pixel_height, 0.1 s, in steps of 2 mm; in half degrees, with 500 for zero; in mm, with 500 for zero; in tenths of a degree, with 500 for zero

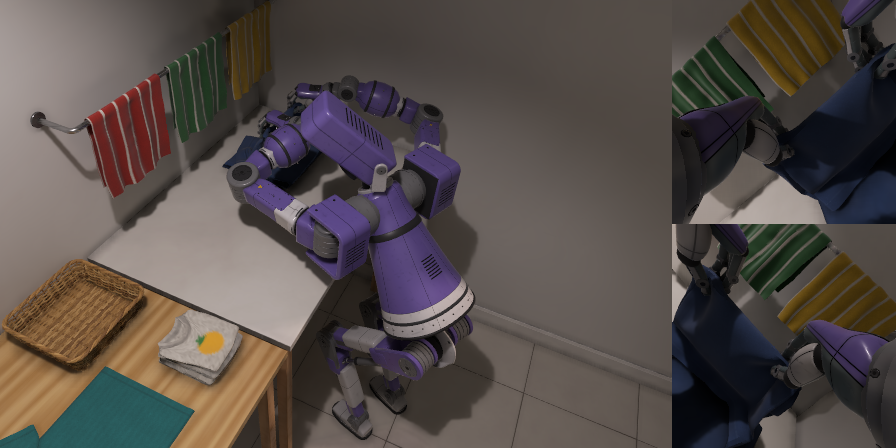R -96 1031 1682, -51 83 24, -85 -53 1, 0, tips 25 42 122, 23 60 127, 5 54 125, -12 49 122. L -175 1031 1515, -51 83 23, 67 55 -50, 2, tips 18 -39 124, 23 -57 127, 3 -56 126, -13 -50 122. Base. Camera 2032, 4 69 72, 100 -5 0

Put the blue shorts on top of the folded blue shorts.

R295110496499500499500t495529485i497474488m500491495r500500500 L269135496500500499498t502467483i496525489m501512495r501502500 B500500500
